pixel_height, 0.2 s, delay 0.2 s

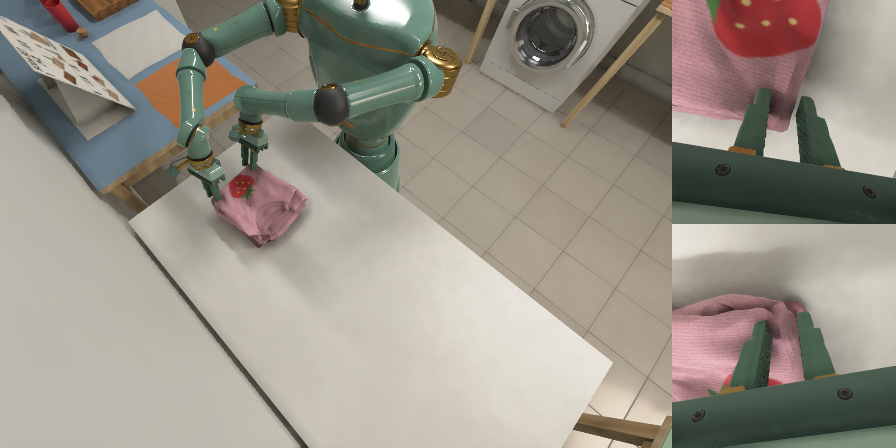R -401 878 506, -4 94 -33, -81 16 56, 24. L -303 879 622, -21 88 -41, -82 7 57, 24. Base. Camera 948, -2 91 42, 100 2 0

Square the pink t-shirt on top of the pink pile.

R210191085500500500500 L246160084500500500500 B500500500
